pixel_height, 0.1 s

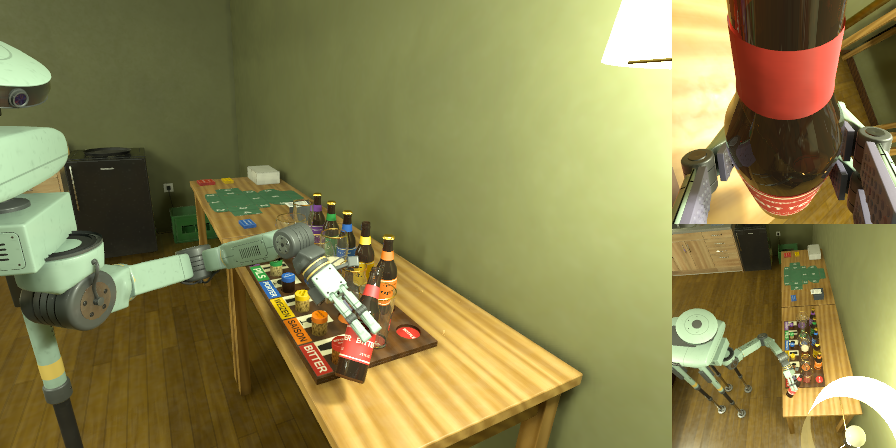R 72 460 674, 64 60 -48, 0 -63 -78, 57. Base. Camera 602, 1 33 95, 100 -2 0

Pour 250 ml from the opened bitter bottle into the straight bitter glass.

R364328144482505501491 B500500500
